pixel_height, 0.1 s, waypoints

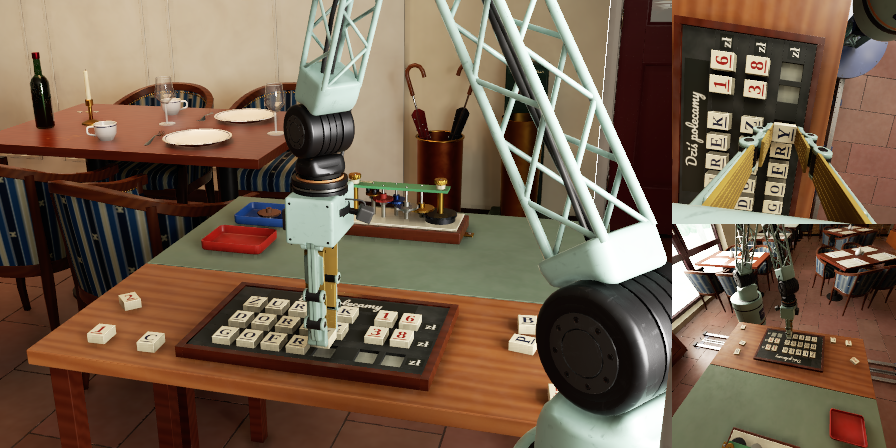R -36 623 1271, -1 100 0, -30 0 -95, 43. Base. Camera 690, -1 33 94, 100 2 0

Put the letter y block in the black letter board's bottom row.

R323329058499500499491 B501500500
